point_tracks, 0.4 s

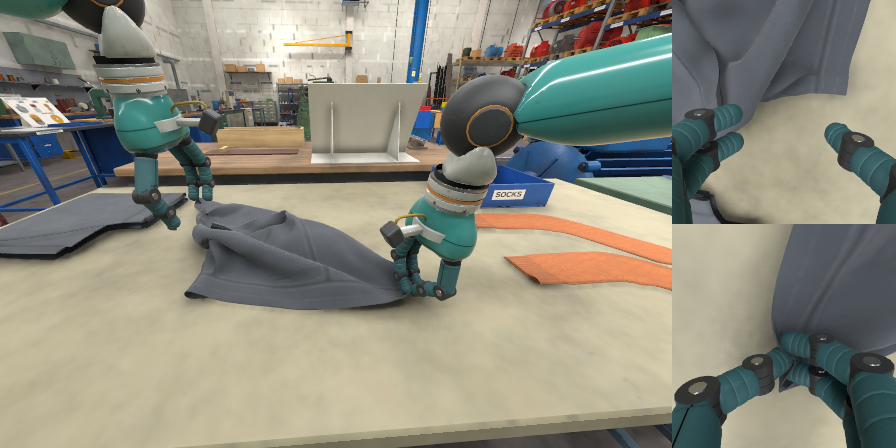R 118 95 357, -7 82 57, -43 -54 72, 0, tips 0 -2 141, 12 6 144, -12 6 144. L -224 -30 361, 0 81 58, -4 58 -81, 59, tips 0 39 145, 12 -38 146, -12 -38 147. Base. Head -4 27. Camera 269, 0 -89 -45
0: (441.1, 220.2, 0.289)
1: (419.3, 291.7, 0.350)
2: (410.3, 281.8, 0.364)
3: (0.000, -0.002, 0.141)
4: (0.012, 0.006, 0.144)
5: (-0.012, 0.006, 0.144)
10: (149.7, 117.8, 0.291)
11: (169.9, 218.1, 0.328)
12: (198.7, 190.6, 0.393)
13: (0.000, 0.039, 0.145)
14: (0.012, -0.038, 0.146)
15: (-0.012, -0.038, 0.147)
base: (0.000, 0.000, 0.000)
head: (-0.070, 0.471)

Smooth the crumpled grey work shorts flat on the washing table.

0: (441.4, 220.2, 0.288)
1: (419.6, 291.8, 0.350)
2: (410.5, 281.9, 0.364)
3: (0.000, 0.016, 0.129)
4: (0.012, -0.011, 0.135)
5: (-0.012, -0.012, 0.135)
10: (156.1, 161.2, 0.266)
11: (171.6, 267.1, 0.296)
12: (207.2, 230.9, 0.363)
14: (0.012, -0.038, 0.147)
